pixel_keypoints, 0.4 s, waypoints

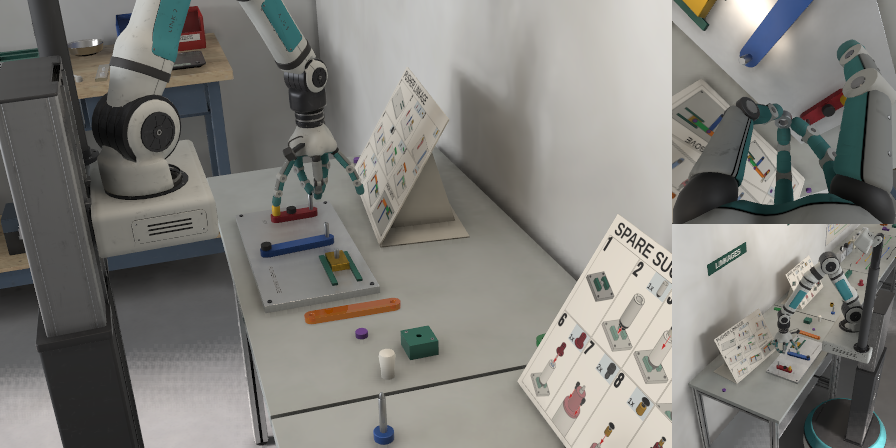R -42 -72 1816, 7 91 42, -18 -40 90, 17, tips 0 -16 146, 89 -28 145, 9 13 146, -10 14 146, -89 -29 145. Base. Camera 803, -7 -90 -42

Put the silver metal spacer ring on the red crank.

R467355532472435536470430528t500508496i501500500m496495497r505492495l499500500 B500500500
